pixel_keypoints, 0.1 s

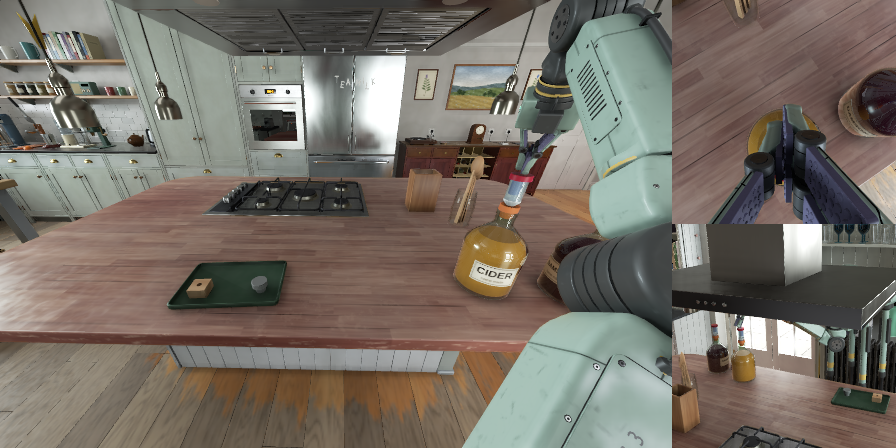R 413 -135 490, 26 60 76, 83 26 -49, 0. Base. Head 21 28. Camera 444, 0 -88 -47

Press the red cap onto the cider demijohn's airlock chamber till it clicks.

R709336523678413520692416514 E499500
